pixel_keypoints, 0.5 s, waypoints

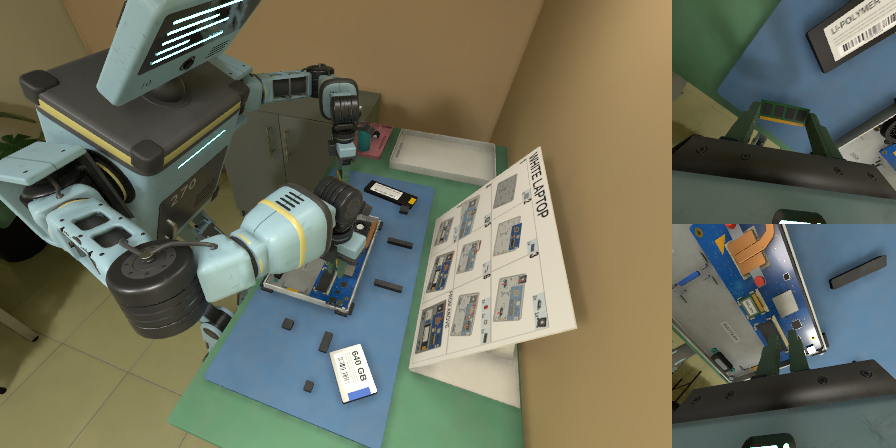R 1 103 722, -1 71 71, 86 37 -36, 13. L 22 -160 996, 0 71 71, 21 69 -69, 64. Base. Camera 646, 1 -71 -71

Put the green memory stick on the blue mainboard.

R510587357494608415525670332 L503403413492464430511448411 B500500500
